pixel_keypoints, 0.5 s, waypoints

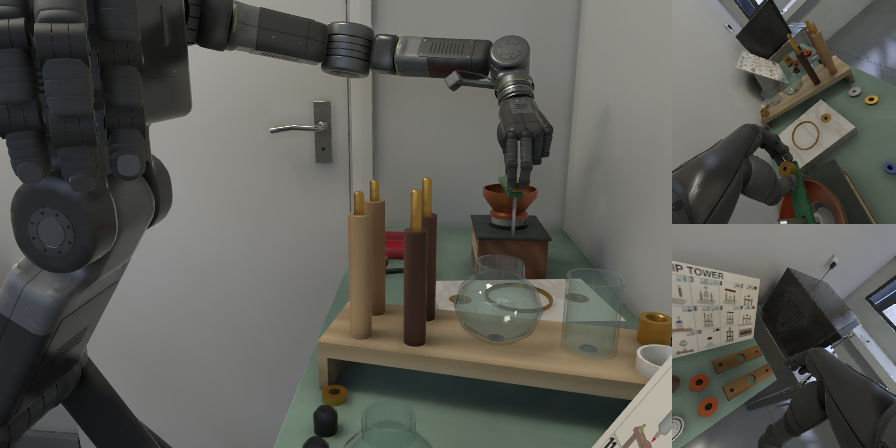R -109 -42 276, 2 96 27, 36 24 -90, 96, tips 15 -12 123, 21 106 124, 4 106 125, -13 107 122, -28 104 102. L 298 -73 959, 6 97 22, 7 -22 97, 17, tips 16 -31 124, 23 -62 125, 6 -64 125, -10 -43 56, -22 -42 51. Base. Camera 377, -3 -96 -26

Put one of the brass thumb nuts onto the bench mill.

R238071503 L676326501673431507679438495t500507500i500494500m500493500r500503503l501501501 B500500500
